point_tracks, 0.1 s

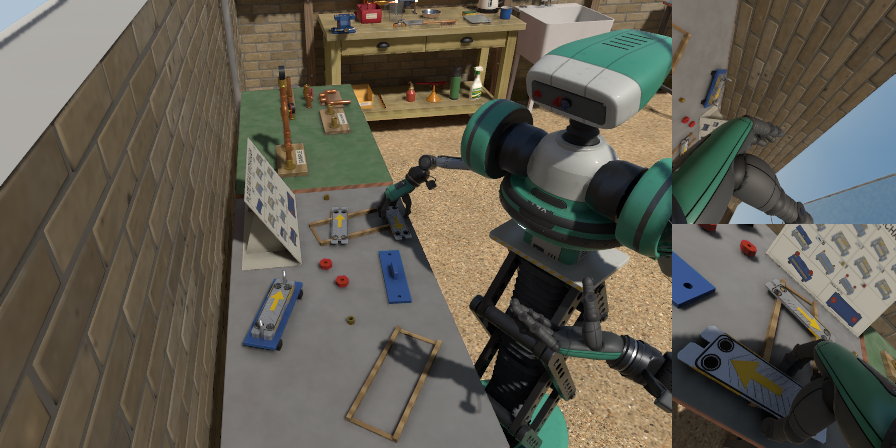R 206 -27 1760, 0 82 58, -99 9 -12, 63, tips 15 7 124, 23 85 125, 7 86 126, -10 40 66, -22 39 59. L 349 119 818, -47 -88 -7, 83 -41 -39, 96, tips 15 12 123, 21 -106 124, 4 -106 125, -13 -107 122, -28 -104 102. Base. Camera 1028, -2 -81 -58
0: (396.4, 185.6, 1.691)
1: (405.6, 214.2, 1.765)
2: (382.4, 216.3, 1.755)
3: (0.015, 0.007, 0.124)
4: (0.023, 0.085, 0.125)
5: (0.007, 0.086, 0.126)
6: (-0.010, 0.040, 0.066)
7: (-0.022, 0.039, 0.059)
10: (582.6, 360.5, 0.826)
11: (587.0, 283.7, 0.795)
12: (515.9, 308.8, 0.840)
13: (0.015, 0.012, 0.123)
14: (0.021, -0.106, 0.124)
15: (0.004, -0.106, 0.125)
16: (-0.013, -0.107, 0.122)
17: (-0.028, -0.104, 0.102)
base: (0.000, 0.000, 0.000)

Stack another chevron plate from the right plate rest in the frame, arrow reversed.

0: (396.4, 185.6, 1.691)
1: (404.4, 214.3, 1.764)
2: (383.6, 216.2, 1.755)
3: (0.015, 0.012, 0.124)
4: (0.023, 0.080, 0.125)
5: (0.007, 0.081, 0.126)
6: (-0.010, 0.040, 0.065)
7: (-0.022, 0.040, 0.058)
10: (582.5, 360.6, 0.826)
11: (586.9, 283.8, 0.795)
12: (515.8, 308.9, 0.840)
